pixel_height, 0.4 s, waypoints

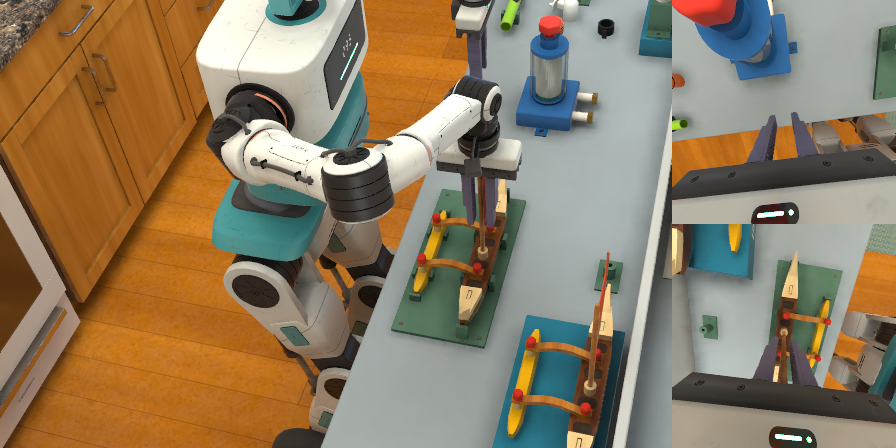R 81 1225 1151, 0 100 0, -95 0 32, 22. L 118 1250 1584, 0 100 0, -33 0 -95, 28. Base. Camera 1368, -10 72 69, 99 14 0

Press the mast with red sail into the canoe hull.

R480201177500500500540
